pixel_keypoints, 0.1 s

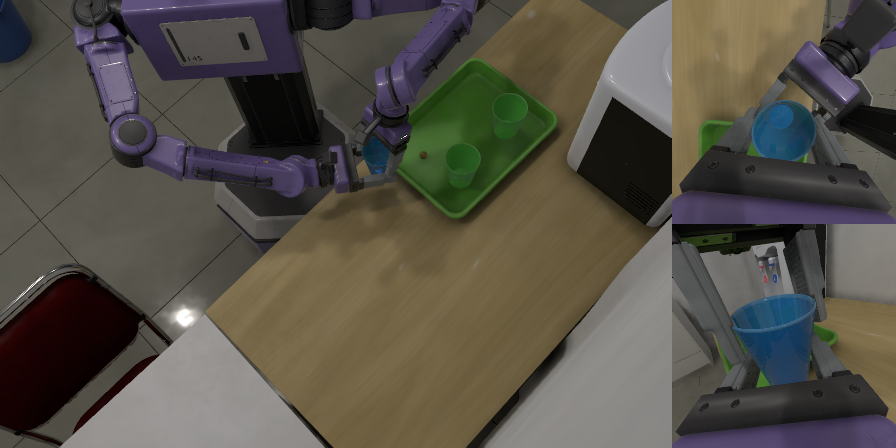R 112 -134 1470, 98 -15 9, 17 90 -39, 65. L 91 -145 1428, -10 53 84, -64 -68 36, 73. Camera 1432, -11 -37 -92

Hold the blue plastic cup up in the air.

R496419500546384499554430501 L551340500524370503559422498
